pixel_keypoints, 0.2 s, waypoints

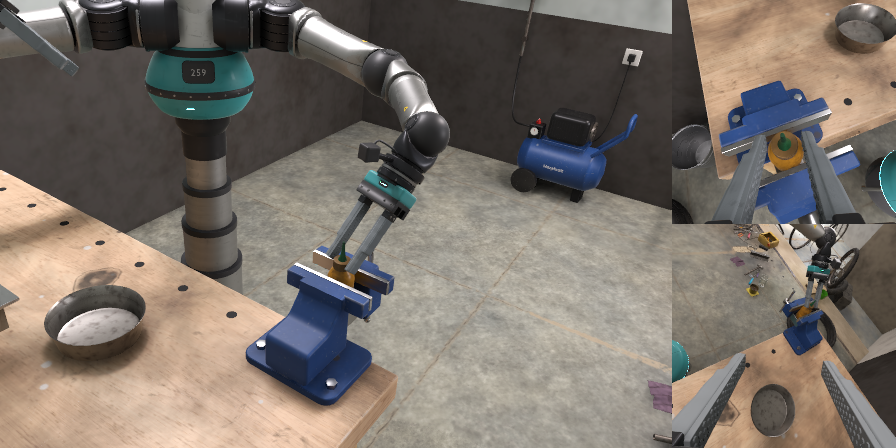R -400 -236 851, 73 62 29, 26 14 -96, 80. L 12 53 893, -55 83 4, -62 -44 65, 36. Camera 647, 6 -86 -50

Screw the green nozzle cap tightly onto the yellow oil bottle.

L549453501494536503519565498
